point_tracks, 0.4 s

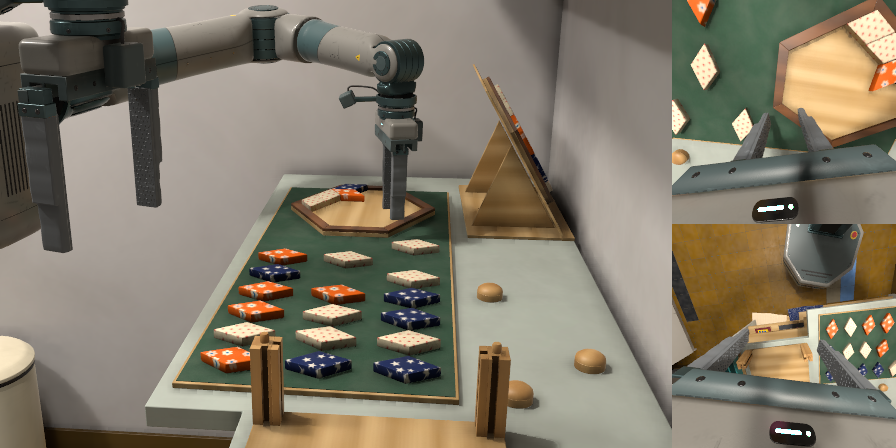R -215 -9 761, 0 95 32, 37 -30 88, 128. L 102 -30 1453, 0 94 33, -16 -33 93, 52. Base. Camera 500, 0 -95 -32
0: (93.3, 84.6, 0.723)
1: (52.3, 238.0, 0.696)
2: (150.1, 191.9, 0.827)
10: (394.2, 140.6, 1.414)
11: (387.8, 200.3, 1.487)
12: (396.8, 212.6, 1.420)
base: (0.000, 0.000, 0.000)

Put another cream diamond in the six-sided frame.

0: (93.2, 84.8, 0.722)
1: (52.1, 238.2, 0.696)
2: (149.9, 192.0, 0.826)
10: (415.6, 154.3, 1.341)
11: (405.8, 216.8, 1.412)
12: (421.3, 229.9, 1.347)
